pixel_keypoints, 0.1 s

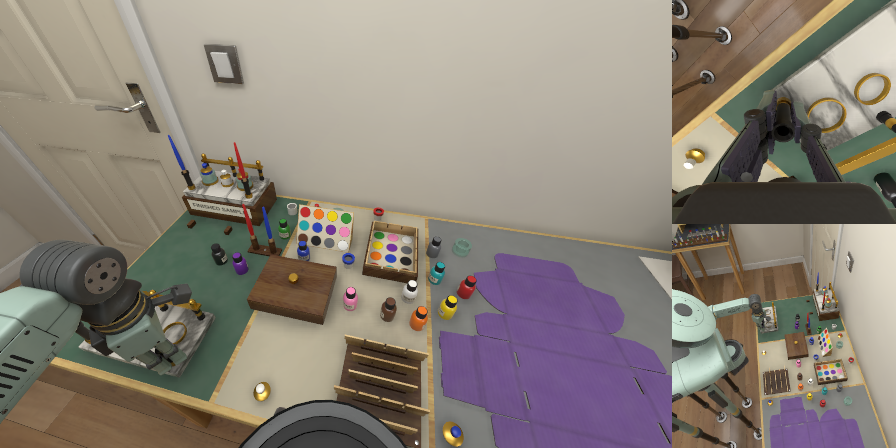R -303 235 481, 0 73 68, -64 -52 56, 16. Base. Camera 547, 0 -73 -68

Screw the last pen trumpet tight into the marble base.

R298645499330706498334680501
